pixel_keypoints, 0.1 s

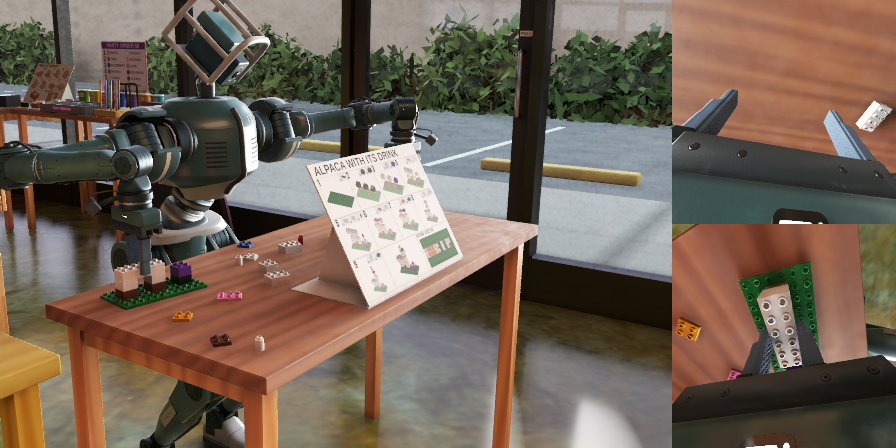R -391 85 1464, 0 97 24, -72 -16 67, 30. L 180 -106 2030, -1 97 24, -64 18 -75, 110. Base. Camera 503, 1 -97 -24

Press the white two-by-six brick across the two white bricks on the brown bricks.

R300484501307573509302569495 L565377499550446499577436499 B500500500
